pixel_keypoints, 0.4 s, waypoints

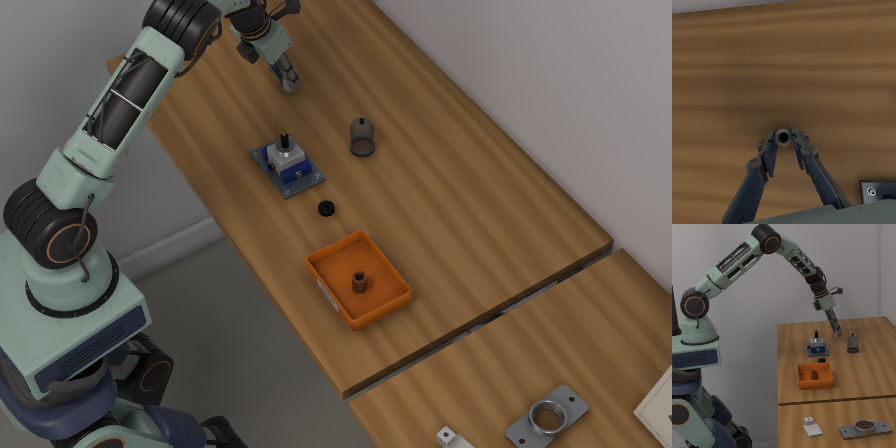R -98 -295 2130, 28 39 87, 71 53 -47, 25. Camera 1499, -3 -63 -78

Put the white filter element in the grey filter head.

R429220482446266481453273486
